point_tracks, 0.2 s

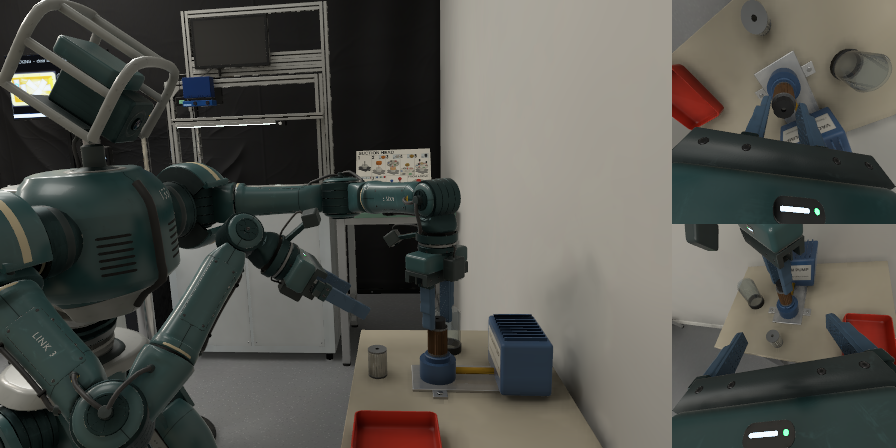R 25 121 864, 82 49 29, 22 19 -96, 110. L 174 161 902, 4 98 20, 75 -16 64, 36. Base. Camera 457, -4 -98 -20
0: (287.8, 262.4, 0.830)
1: (340.8, 284.8, 0.926)
2: (360.5, 310.5, 0.802)
10: (436.1, 249.1, 0.878)
11: (446.5, 312.6, 0.920)
12: (426.1, 321.6, 0.884)
base: (0.000, 0.000, 0.000)

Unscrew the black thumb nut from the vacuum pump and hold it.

0: (287.9, 262.3, 0.830)
1: (340.9, 284.7, 0.926)
2: (360.5, 310.4, 0.802)
10: (436.2, 249.2, 0.878)
11: (446.8, 312.7, 0.920)
12: (426.0, 321.6, 0.885)
